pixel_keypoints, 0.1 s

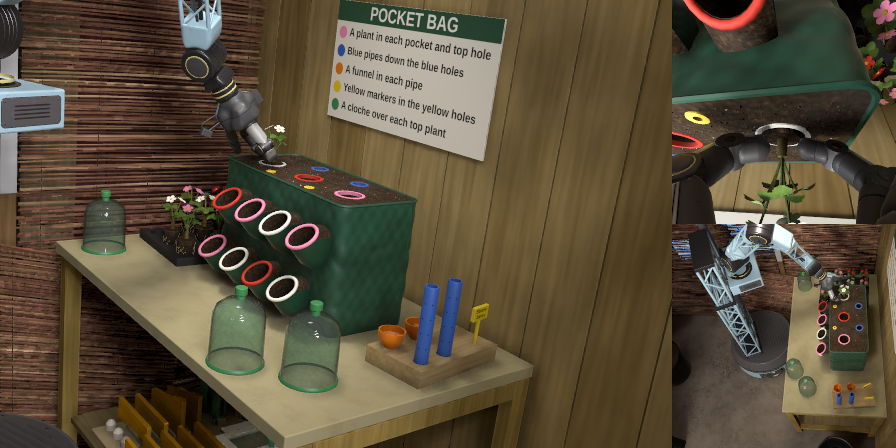R -166 -160 1927, 46 75 48, -42 -29 86, 26, tips 0 -26 158, 30 124 157, 0 23 160, -30 122 159. Camera 682, 11 -96 -27

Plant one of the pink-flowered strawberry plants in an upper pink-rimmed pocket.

R392330493423395491416387494t500500500i500499501m500500500r500503497
